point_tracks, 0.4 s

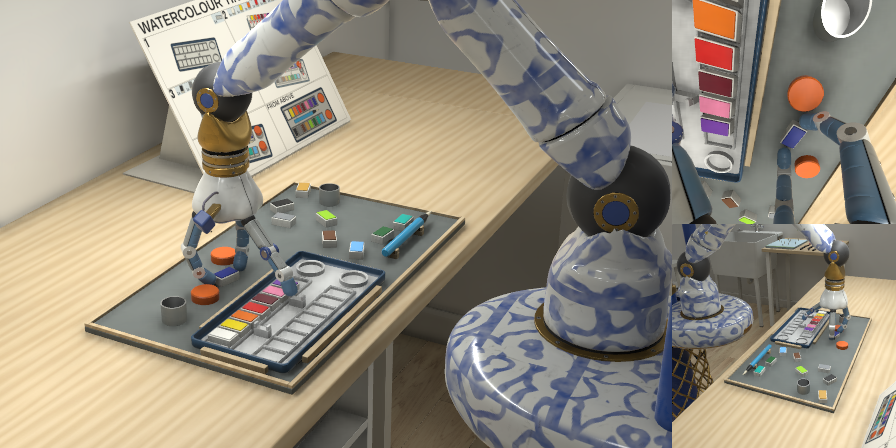R -139 65 1490, 1 91 42, -72 -29 63, 101, tips 0 -112 126, 24 15 146, -30 17 147. Base. Camera 716, 0 -91 -42
0: (226.2, 188.8, 1.439)
1: (261.5, 286.2, 1.452)
2: (201.0, 257.6, 1.528)
3: (0.000, -0.112, 0.126)
4: (0.024, 0.015, 0.146)
5: (-0.030, 0.017, 0.147)
base: (0.000, 0.000, 0.000)

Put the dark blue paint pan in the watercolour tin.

0: (226.1, 189.0, 1.439)
1: (258.7, 285.5, 1.455)
2: (203.4, 258.8, 1.525)
4: (0.022, 0.013, 0.146)
5: (-0.021, 0.012, 0.147)
